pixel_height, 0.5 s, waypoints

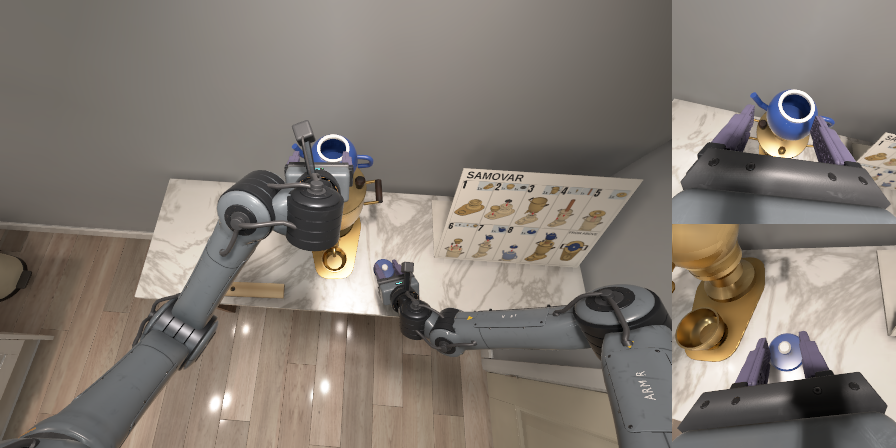R 142 870 204, -17 67 72, 97 0 23, 42. L -27 494 315, 0 61 79, 100 0 -1, 80. Base. Head 5 69. Camera 916, 0 93 36, 100 0 0

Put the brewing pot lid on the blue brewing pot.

R384266033499500500458 L294196352498515500500 B500500500 E500500
